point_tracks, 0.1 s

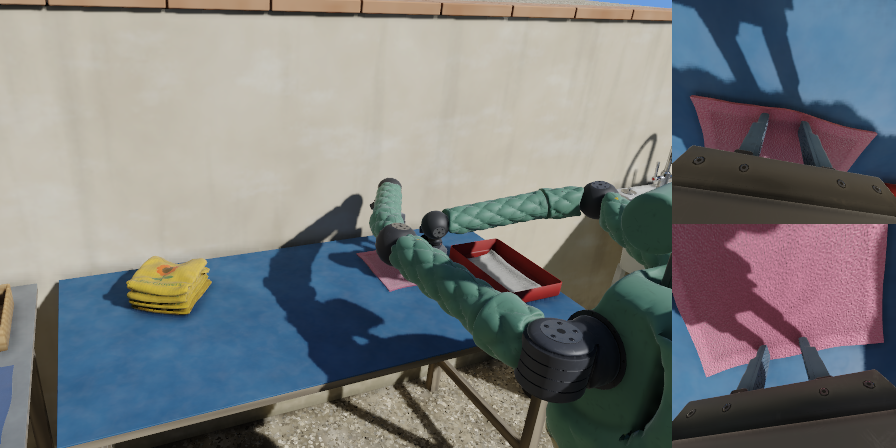R 281 174 1862, -12 82 55, 92 -11 37, 42. L 189 80 2054, 0 96 29, 92 -11 36, 42. Base. Camera 1736, 5 -91 -41
0: (428.4, 246.7, 1.796)
1: (412.5, 277.5, 1.851)
2: (428.9, 274.7, 1.873)
10: (388.1, 213.1, 2.019)
11: (394.8, 243.9, 2.066)
12: (379.5, 246.1, 2.043)
base: (0.000, 0.000, 0.000)

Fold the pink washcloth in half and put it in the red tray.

0: (428.2, 248.0, 1.797)
1: (412.4, 278.7, 1.853)
2: (428.7, 275.9, 1.875)
10: (388.0, 214.3, 2.021)
11: (394.7, 245.1, 2.068)
12: (379.4, 247.3, 2.045)
